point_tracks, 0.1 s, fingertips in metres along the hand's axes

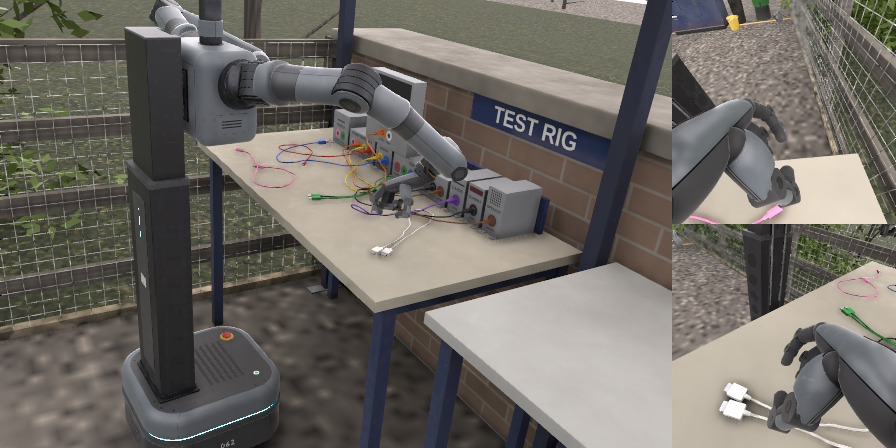R 140 -19 1653, -26 97 -3, -82 -20 53, 20, tips 17 21 108, 26 72 109, 6 44 75, -13 40 66. L -406 -411 2253, -28 62 74, 72 -38 59, 18, tips 17 -22 108, 26 -70 109, 6 -44 75, -13 -40 67. Base. Camera 1568, 7 -91 -41
0: (399.3, 172.4, 1.657)
1: (394.4, 217.4, 1.642)
2: (381.4, 214.5, 1.664)
3 thumb: (0.017, 0.021, 0.108)
4 index: (0.026, 0.072, 0.109)
5 middle: (0.006, 0.044, 0.075)
6 ring: (-0.013, 0.040, 0.066)
10: (227.7, 83.4, 2.165)
11: (227.1, 107.8, 2.264)
12: (218.5, 110.7, 2.242)
13 thumb: (0.017, -0.022, 0.108)
14 index: (0.026, -0.070, 0.109)
15 middle: (0.006, -0.044, 0.075)
16 ring: (-0.013, -0.040, 0.067)
base: (0.000, 0.000, 0.000)

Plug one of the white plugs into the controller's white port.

0: (400.6, 181.8, 1.634)
1: (390.8, 226.8, 1.622)
2: (379.6, 222.9, 1.650)
3 thumb: (0.017, 0.021, 0.107)
4 index: (0.027, 0.072, 0.109)
5 middle: (0.006, 0.044, 0.074)
10: (227.7, 83.4, 2.165)
11: (227.1, 107.8, 2.265)
12: (218.4, 110.7, 2.242)
13 thumb: (0.018, -0.022, 0.108)
14 index: (0.027, -0.070, 0.109)
15 middle: (0.006, -0.043, 0.075)
16 ring: (-0.013, -0.040, 0.066)
